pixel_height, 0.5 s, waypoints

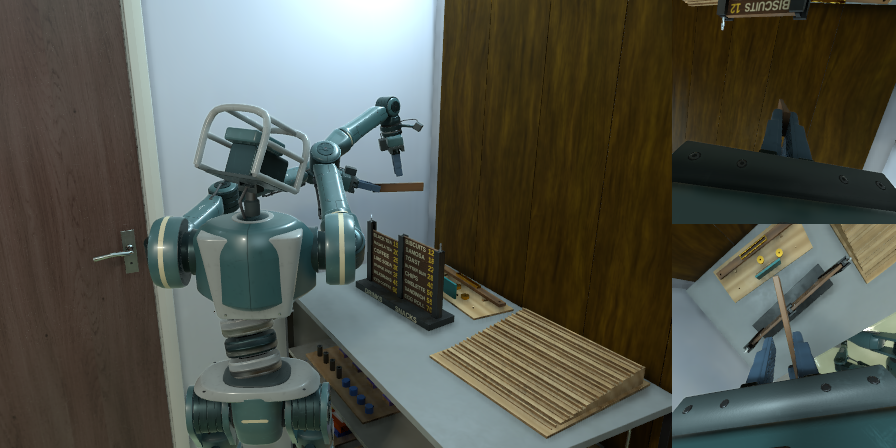R 193 453 1862, 18 98 2, 7 1 -100, 24. L 122 505 1852, 96 28 7, -7 1 100, 7. Base. Camera 918, 0 32 95, 100 1 0

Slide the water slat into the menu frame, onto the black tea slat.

R397183423500500500500 L375187412500500500493 B500500500
